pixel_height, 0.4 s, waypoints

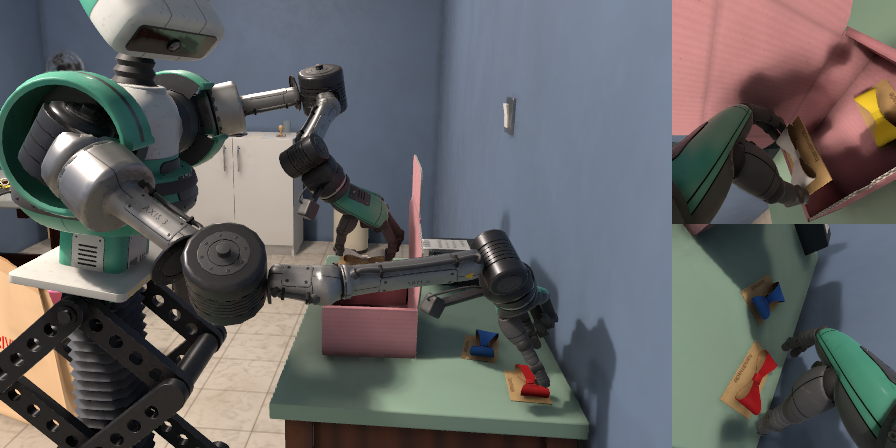R 293 407 812, 47 88 -5, 13 -1 99, 92, tips 15 -7 125, 24 100 125, 6 100 125, -10 40 66, -21 39 60. L 58 318 1054, 3 88 48, -99 -2 10, 72, tips 15 0 125, 23 -87 125, 6 -86 125, -10 -42 56, -22 -41 51. Base. Camera 450, 0 25 97, 100 -1 0

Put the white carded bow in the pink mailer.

R534358044500500501499t500500499i500501500m500500500r500499500l501500501 L369260123499497497486t500489501i499506500m500504500r499500501l501502501 B500500500
